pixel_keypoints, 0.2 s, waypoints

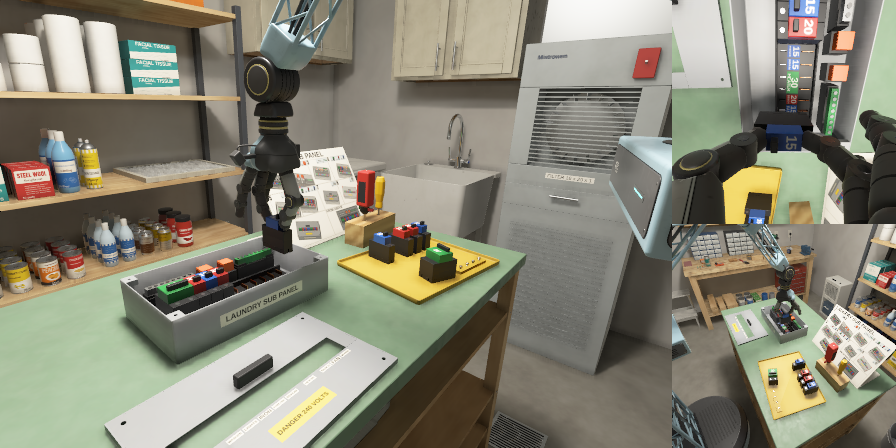R -131 -17 829, -3 94 33, -72 -25 65, 35, tips 0 -30 175, 30 95 176, 0 28 177, -30 94 176. Camera 424, 1 -95 -31

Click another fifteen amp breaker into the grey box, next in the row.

R391425439399515447389507438t500532487i500501500m500453476r500501499
